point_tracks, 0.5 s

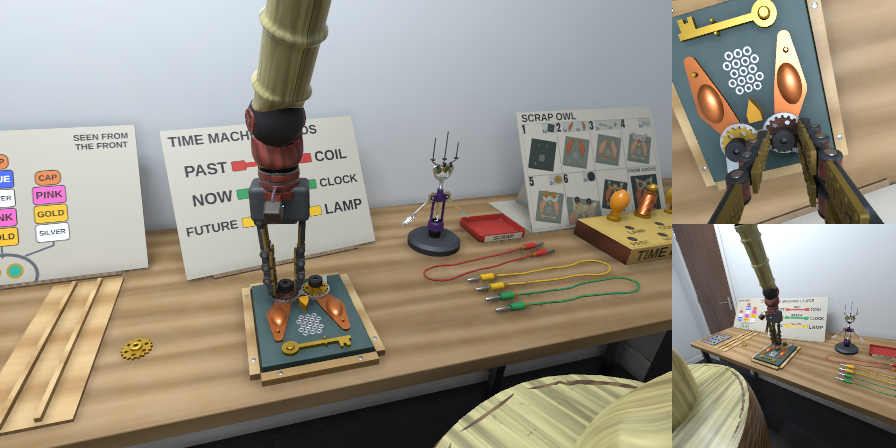R -89 95 708, -1 89 45, -100 1 -5, 31. Base. Camera 463, 1 -89 -45
0: (280.5, 215.4, 0.654)
1: (298.7, 277.0, 0.709)
2: (269.2, 277.6, 0.707)
base: (0.000, 0.000, 0.000)

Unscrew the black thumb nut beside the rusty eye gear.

0: (280.4, 215.6, 0.655)
1: (290.2, 285.0, 0.688)
2: (278.6, 270.4, 0.728)
